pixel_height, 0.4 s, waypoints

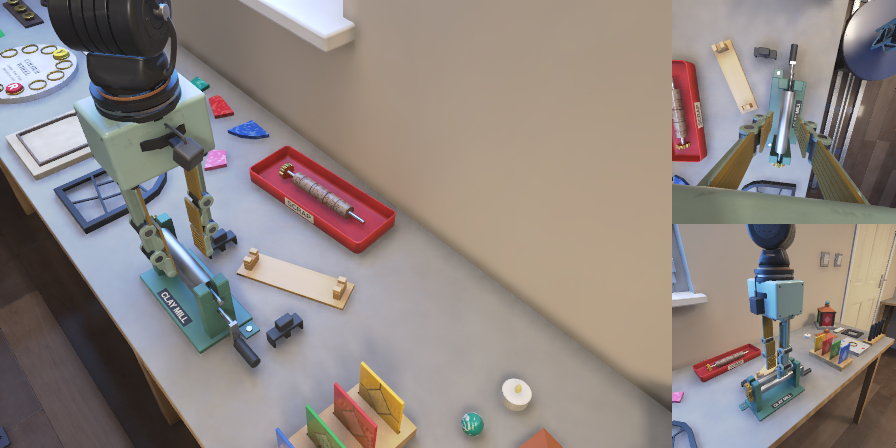R -208 584 525, 1 100 0, -76 1 -65, 44. Camera 702, 0 72 70, 100 0 0

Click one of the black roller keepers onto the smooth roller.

R246260141500500500500
